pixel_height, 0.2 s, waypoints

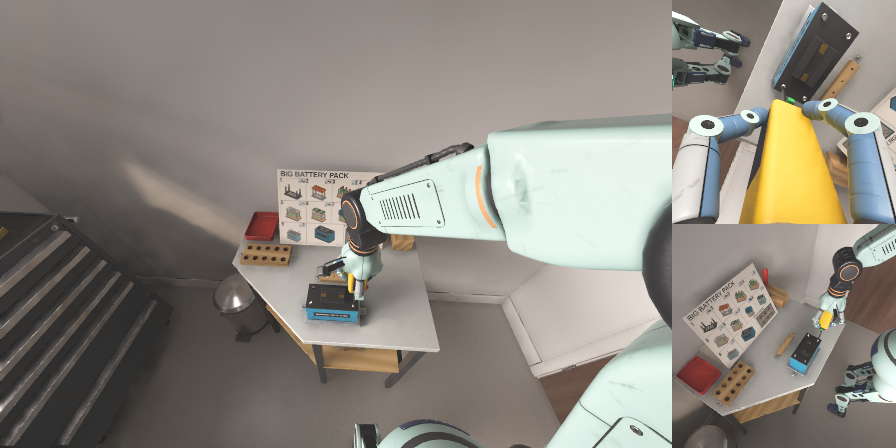R 54 507 286, 0 100 1, 6 -1 100, 40, tips 0 -26 145, 29 12 145, -22 15 145. Base. Camera 741, 0 72 69, 100 0 0

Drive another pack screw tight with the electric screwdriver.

R357282228500500500485t500520491i470485485m527485484 B500500500
